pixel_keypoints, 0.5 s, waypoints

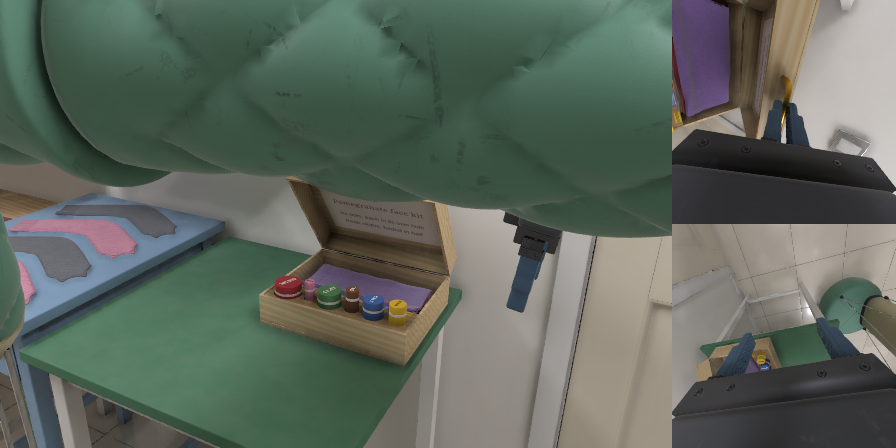R 238 75 714, -12 90 42, -46 33 -83, 86. L 36 -95 1004, 35 20 92, 25 -96 12, 8. Base. Camera 1337, 1 -93 -37

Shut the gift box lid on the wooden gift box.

R713458499 L493395494518418494515436495 B500500500
